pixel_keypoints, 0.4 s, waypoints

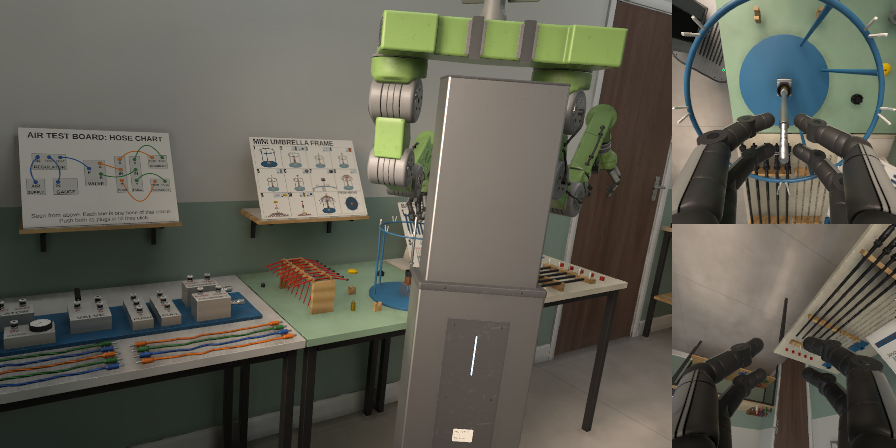R 846 -109 1679, 25 81 54, -85 -9 53, 39, tips 18 -28 147, 18 27 146, -18 27 146, -18 -27 146. L 291 -20 1799, -7 97 22, -48 -22 85, 19, tips 18 17 146, 18 -17 146, -18 -17 147, -18 18 147. Base. Camera 639, 7 -97 -22

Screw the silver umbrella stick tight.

R761399500t500500500i500501501m500501501r500499501 L583438505574488497583489513t500500500i500499500m500500500r500500500 B500500500
